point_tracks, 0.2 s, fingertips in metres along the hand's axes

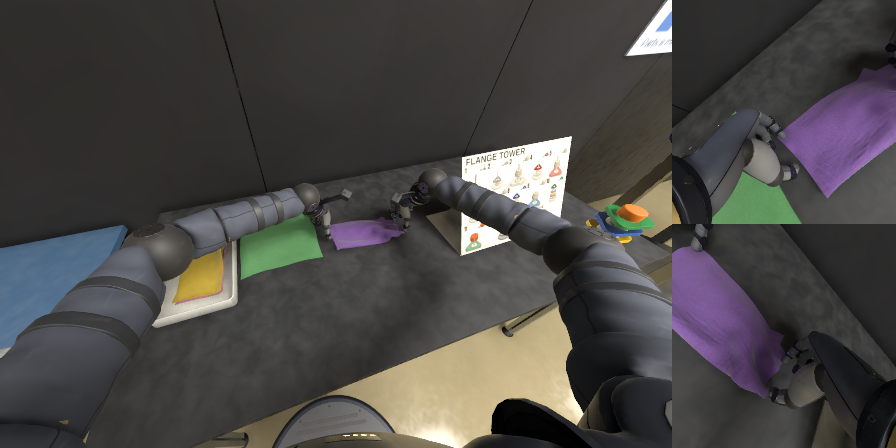R 222 -1 782, 11 81 58, -40 -50 77, 27, tips 15 17 125, 16 75 125, 6 43 74, -10 40 66, -22 39 59. L -24 21 761, 21 78 59, 4 59 -80, 28, tips 15 -17 124, 15 -76 126, 6 -43 74, -10 -40 66, -21 -39 59. Base. Head -8 46. Camera 582, 0 -70 -72
0: (400.5, 192.3, 0.712)
1: (402.7, 226.2, 0.764)
2: (394.5, 219.5, 0.800)
3 thumb: (0.015, 0.017, 0.125)
4 index: (0.016, 0.075, 0.125)
5 middle: (0.006, 0.043, 0.074)
6 ring: (-0.010, 0.040, 0.066)
7 little: (-0.022, 0.039, 0.059)
10: (318.8, 199.6, 0.691)
11: (327.9, 233.8, 0.742)
12: (327.8, 225.1, 0.781)
13 thumb: (0.015, -0.017, 0.124)
14 index: (0.015, -0.076, 0.126)
15 middle: (0.006, -0.043, 0.074)
16 ring: (-0.010, -0.040, 0.066)
17 little: (-0.021, -0.039, 0.059)
base: (0.000, 0.000, 0.000)
head: (-0.141, 0.802)

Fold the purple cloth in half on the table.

0: (400.7, 192.5, 0.713)
1: (402.9, 226.4, 0.764)
2: (394.8, 219.8, 0.800)
4 index: (0.016, 0.073, 0.125)
6 ring: (-0.010, 0.040, 0.065)
7 little: (-0.021, 0.039, 0.058)
10: (319.4, 200.6, 0.694)
11: (328.4, 234.8, 0.744)
12: (328.2, 226.1, 0.783)
14 index: (0.015, -0.077, 0.126)
15 middle: (0.006, -0.044, 0.074)
16 ring: (-0.010, -0.041, 0.066)
